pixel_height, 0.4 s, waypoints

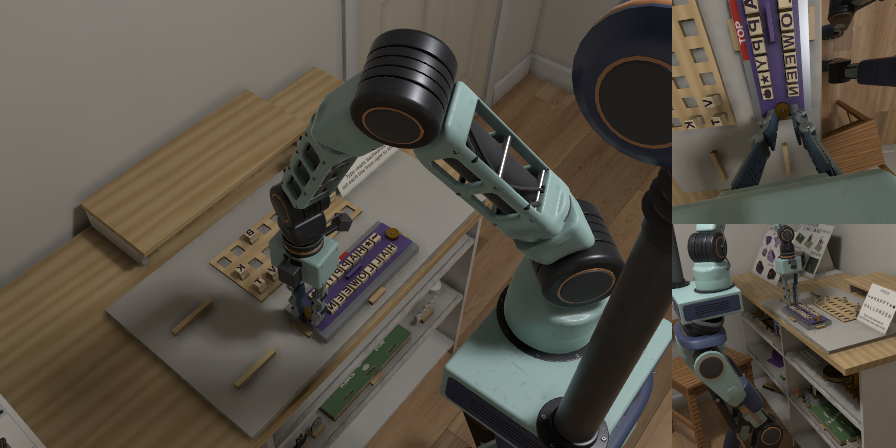R -67 1030 699, 0 100 -1, 84 0 -54, 23. Base. Camera 1095, -1 76 66, 100 2 0

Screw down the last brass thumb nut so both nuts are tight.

R308307065500525500491 B500500500
